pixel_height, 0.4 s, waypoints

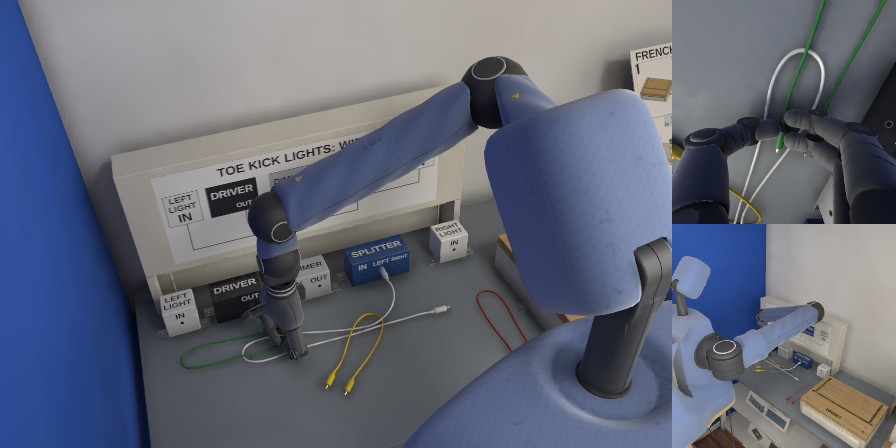R -164 1025 884, -7 99 10, -52 -12 84, 4, tips 0 -16 159, 15 10 160, -15 11 161. Base. Camera 1030, -4 63 78, 100 6 0

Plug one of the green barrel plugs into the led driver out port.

R284342003500500500498t500501499i500495499m500498499 B500500500
